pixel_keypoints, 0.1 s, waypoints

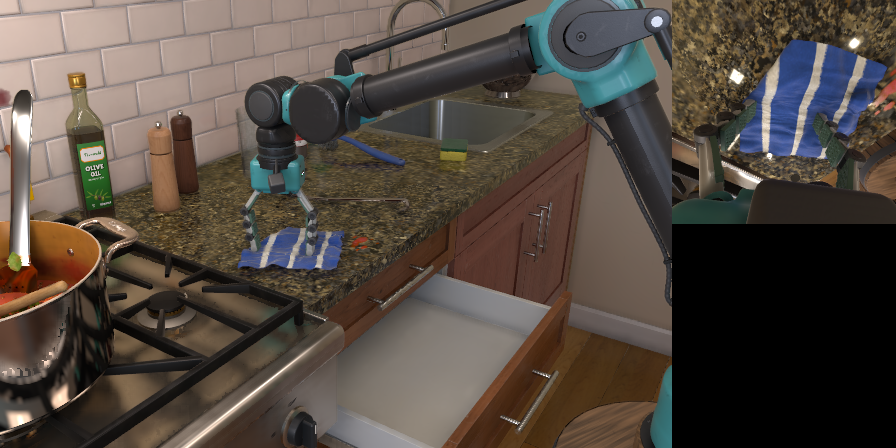R -96 38 1161, 1 92 39, 99 5 -15, 90. Camera 1414, 0 -92 -39

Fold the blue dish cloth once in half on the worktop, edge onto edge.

R433432513407530499465525526
